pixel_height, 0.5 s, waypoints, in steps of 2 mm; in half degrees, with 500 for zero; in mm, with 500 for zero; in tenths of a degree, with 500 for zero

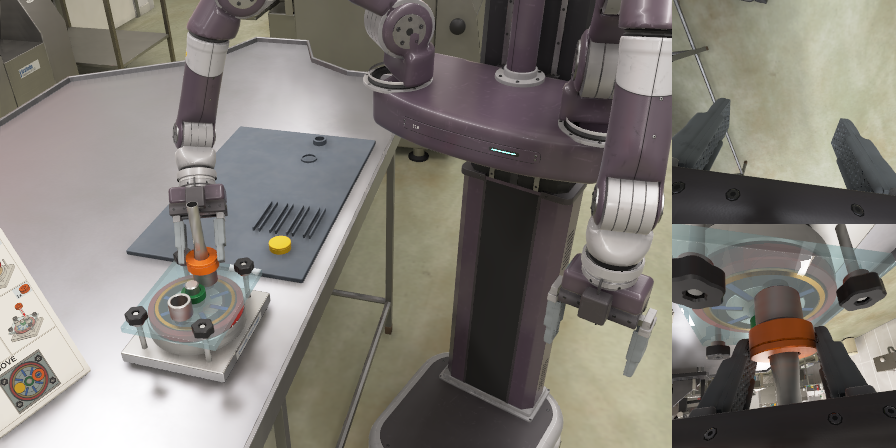R -256 690 923, 7 70 -71, 99 1 11, 55. L 313 637 631, 0 100 0, 80 0 -60, 94. Base. Camera 1630, -2 56 83, 100 3 0

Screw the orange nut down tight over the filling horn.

R201256470500575499490 L590346496500500500500 B500500500
